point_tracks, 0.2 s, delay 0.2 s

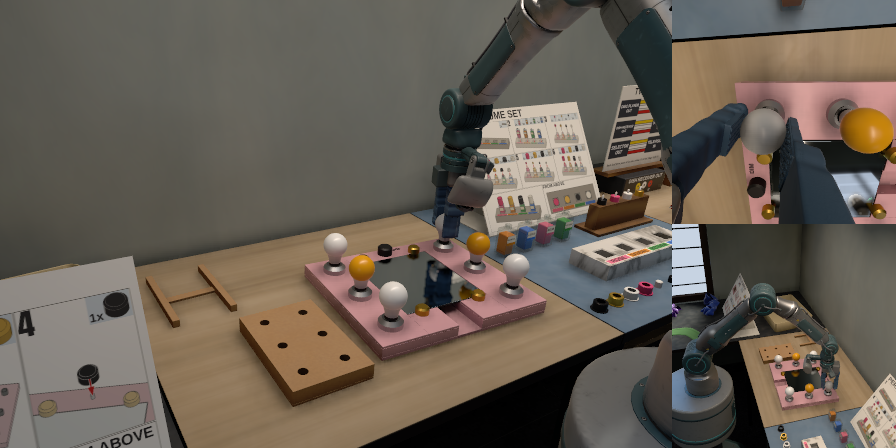R 230 14 1102, -4 92 39, 17 39 -90, 41. Base. Camera 514, 4 -92 -39
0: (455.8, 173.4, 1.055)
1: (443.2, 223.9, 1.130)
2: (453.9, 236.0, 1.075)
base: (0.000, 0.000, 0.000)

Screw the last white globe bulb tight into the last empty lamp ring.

0: (445.6, 172.4, 1.061)
1: (445.6, 225.6, 1.124)
2: (430.6, 231.7, 1.091)
